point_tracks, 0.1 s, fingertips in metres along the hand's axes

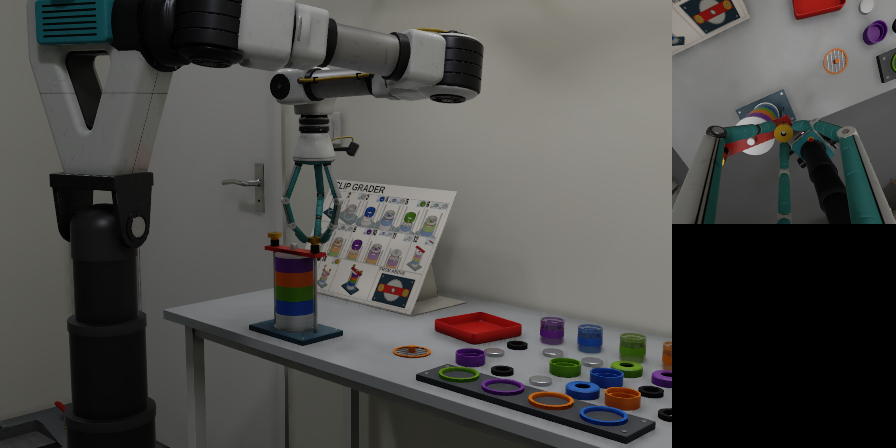R -42 24 1739, 0 99 14, -18 14 -97, 30, tips 0 -21 199, 19 10 199, -18 11 200. Base. Camera 1283, -1 -99 -14
0: (313.5, 174.3, 1.722)
1: (316.3, 233.3, 1.763)
2: (311.3, 237.2, 1.715)
3 thumb: (0.000, -0.021, 0.199)
4 index: (0.019, 0.010, 0.199)
5 middle: (-0.018, 0.011, 0.200)
base: (0.000, 0.000, 0.000)

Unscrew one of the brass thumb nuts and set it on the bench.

0: (313.2, 174.1, 1.723)
1: (323.9, 233.3, 1.761)
2: (302.7, 236.7, 1.719)
3 thumb: (0.000, -0.026, 0.199)
4 index: (0.023, 0.013, 0.200)
5 middle: (-0.023, 0.013, 0.200)
